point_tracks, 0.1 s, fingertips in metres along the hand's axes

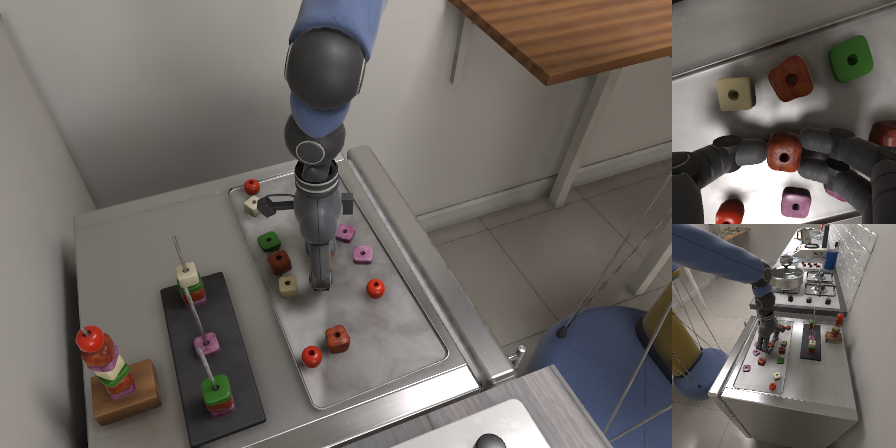R -24 65 866, 1 67 74, -4 -74 67, 27, tips 0 -26 159, 15 23 160, -15 24 160. Camera 1548, -1 -67 -74
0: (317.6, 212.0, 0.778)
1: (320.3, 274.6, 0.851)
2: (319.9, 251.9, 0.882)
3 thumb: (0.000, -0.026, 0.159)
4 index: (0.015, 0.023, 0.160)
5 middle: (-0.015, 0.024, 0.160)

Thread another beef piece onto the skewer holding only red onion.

0: (317.5, 210.3, 0.775)
1: (320.1, 269.5, 0.853)
2: (319.8, 254.1, 0.874)
3 thumb: (0.000, -0.023, 0.158)
4 index: (0.015, 0.021, 0.159)
5 middle: (-0.015, 0.021, 0.159)
